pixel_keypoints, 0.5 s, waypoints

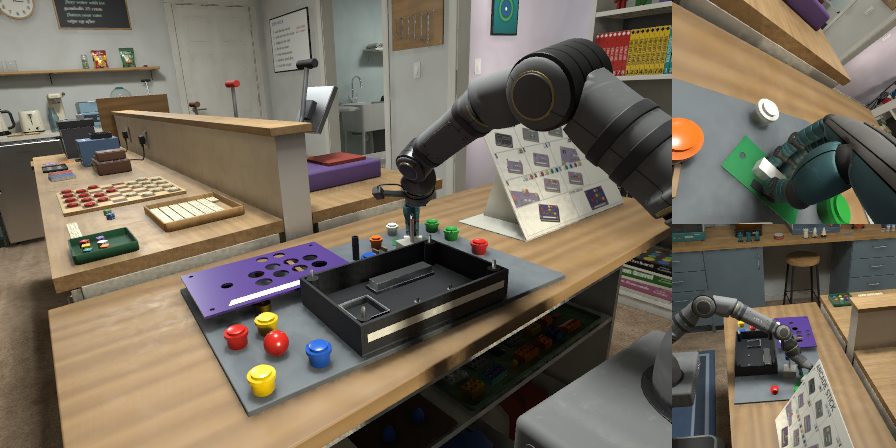R 170 26 947, 7 95 31, 18 -32 93, 8, tips 13 28 104, 20 48 106, 6 49 105. Base. Camera 358, -6 -95 -31

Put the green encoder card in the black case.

R601397421602486427598482421t501511496i498494498m500496498 B500500500
